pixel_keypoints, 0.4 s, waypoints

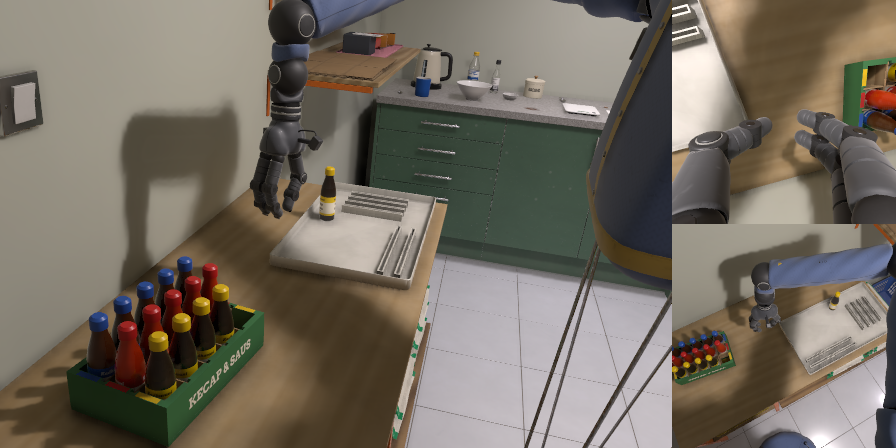R -116 -41 1246, -9 95 31, -53 22 -82, 31, tips 0 -27 177, 15 26 178, -15 26 178. Base. Camera 663, 7 -92 -39

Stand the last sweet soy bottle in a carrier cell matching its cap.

R469361606472436603456442604t500500500i500500500m500500500 B500500500
